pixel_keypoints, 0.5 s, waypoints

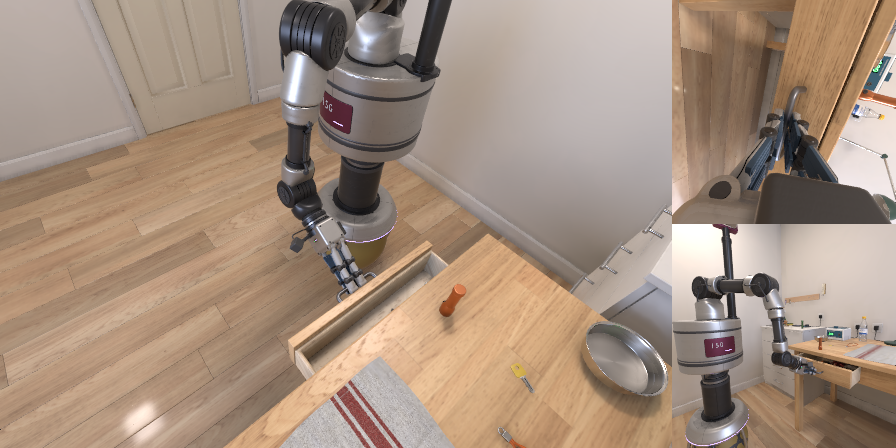R 40 137 777, 52 85 -5, 38 -28 -88, 9. Camera 710, 7 -66 -74

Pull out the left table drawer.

R459473573481534569483532581
